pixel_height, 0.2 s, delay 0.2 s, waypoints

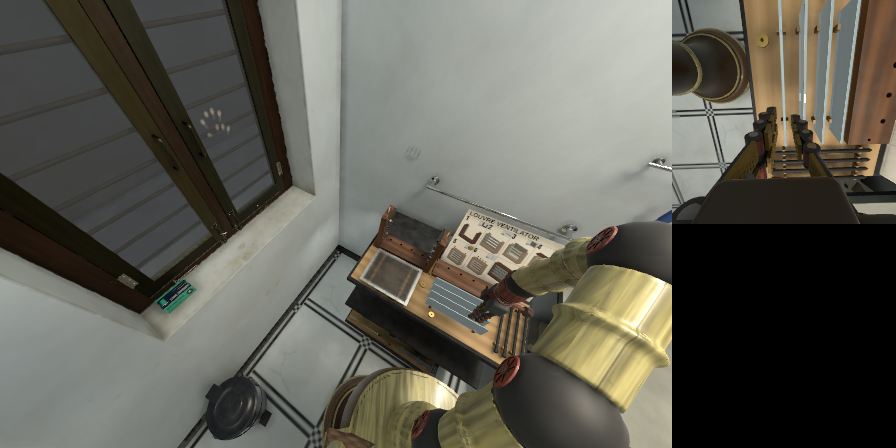R 550 900 287, 0 100 0, 55 0 84, 20. Base. Camera 1055, 0 77 64, 100 0 0

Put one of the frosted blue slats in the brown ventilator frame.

R473314140501500500500 B500500500
